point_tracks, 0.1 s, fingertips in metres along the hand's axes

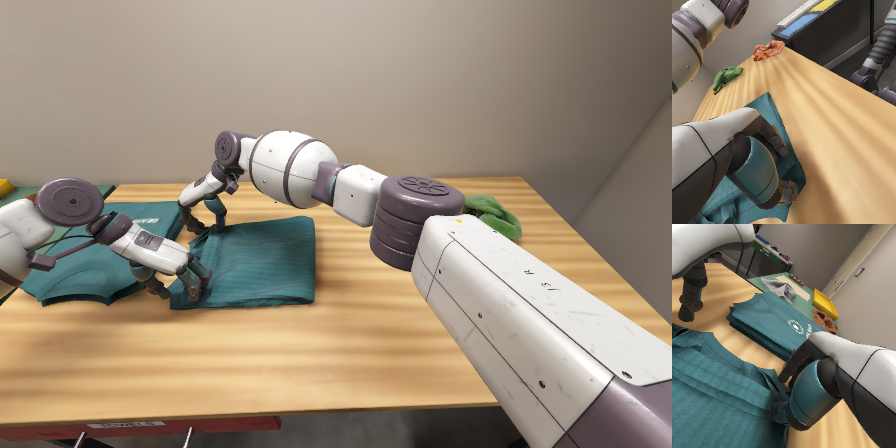R -351 9 763, -6 75 66, -100 -2 -7, 33, tips 22 32 153, 30 86 154, 6 85 154. L -342 148 605, -6 75 65, -100 -1 -8, 40, tips 22 -28 153, 30 -88 155, 6 -88 154. Base. Head 0 41. Camera 1369, 0 -75 -66
0: (195.6, 189.9, 0.685)
1: (217.0, 226.4, 0.765)
2: (197.3, 226.0, 0.762)
3 thumb: (0.022, 0.032, 0.153)
4 index: (0.030, 0.086, 0.154)
5 middle: (0.006, 0.085, 0.154)
10: (157.9, 253.2, 0.526)
11: (163.2, 291.0, 0.602)
12: (192.1, 290.8, 0.607)
13 thumb: (0.022, -0.028, 0.153)
14 index: (0.030, -0.088, 0.155)
15 middle: (0.006, -0.088, 0.154)
base: (0.000, 0.000, 0.000)
head: (-0.001, 0.722)

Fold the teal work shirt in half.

0: (191.9, 191.0, 0.684)
1: (213.0, 227.7, 0.766)
2: (189.3, 226.2, 0.759)
3 thumb: (0.022, 0.027, 0.153)
4 index: (0.030, 0.089, 0.154)
5 middle: (0.006, 0.089, 0.154)
10: (153.9, 253.4, 0.526)
11: (155.8, 290.5, 0.601)
12: (185.2, 291.2, 0.608)
13 thumb: (0.022, -0.027, 0.153)
14 index: (0.030, -0.089, 0.154)
head: (-0.004, 0.721)
